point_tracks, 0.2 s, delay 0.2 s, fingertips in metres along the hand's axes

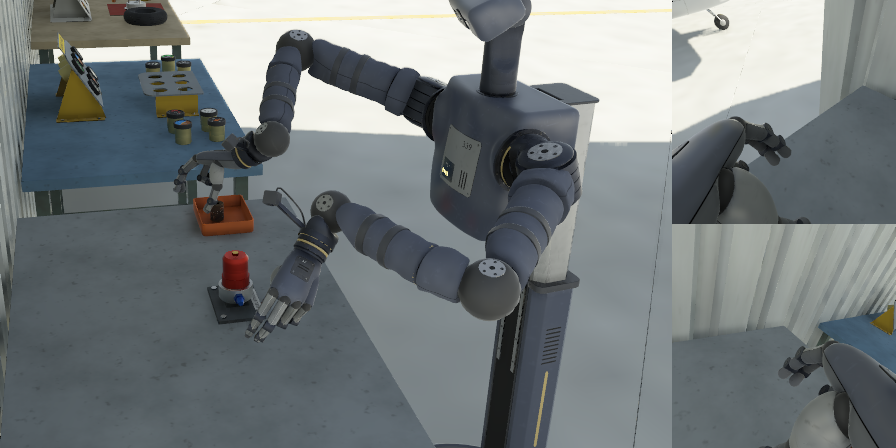R -301 -58 1892, -44 86 26, -74 -51 43, 70, tips 15 4 125, 24 90 126, 6 90 125, -10 40 66, -22 39 59. L -129 163 1492, -52 76 38, 7 -41 91, 61, tips 15 -9 124, 24 -85 125, 7 -85 125, -10 -41 66, -21 -39 60. Base. Camera 962, 4 -91 -42
0: (216.2, 145.7, 1.861)
1: (207.8, 206.3, 1.872)
2: (179.1, 185.1, 1.911)
3 thumb: (0.015, 0.004, 0.125)
4 index: (0.024, 0.090, 0.126)
5 middle: (0.006, 0.090, 0.125)
6 ring: (-0.010, 0.040, 0.066)
7 little: (-0.022, 0.039, 0.059)
10: (294.4, 267.0, 1.446)
11: (261.6, 308.1, 1.529)
12: (254.5, 332.8, 1.455)
13 thumb: (0.015, -0.009, 0.124)
14 index: (0.024, -0.085, 0.125)
15 middle: (0.007, -0.085, 0.125)
16 ring: (-0.010, -0.041, 0.066)
17 little: (-0.021, -0.039, 0.060)
base: (0.000, 0.000, 0.000)

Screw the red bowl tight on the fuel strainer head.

done
